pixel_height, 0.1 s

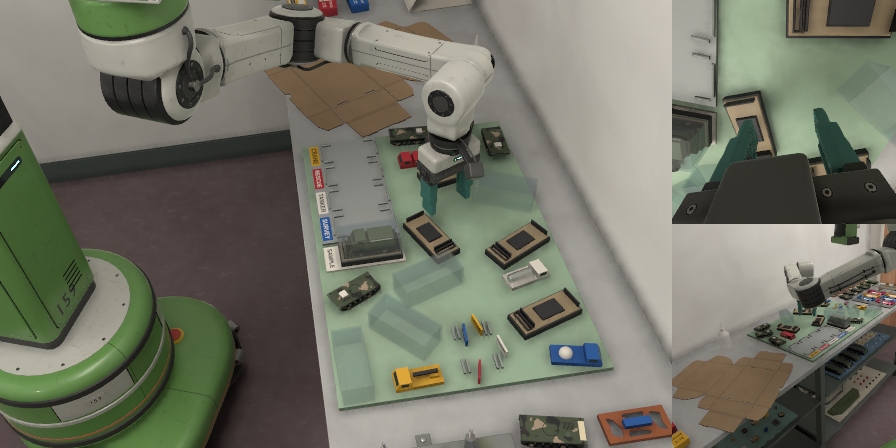R 128 866 907, -1 100 0, 86 0 50, 63. Base. Camera 935, -6 71 70, 100 8 0

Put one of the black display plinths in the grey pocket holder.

R444197072500500500500 B500500500
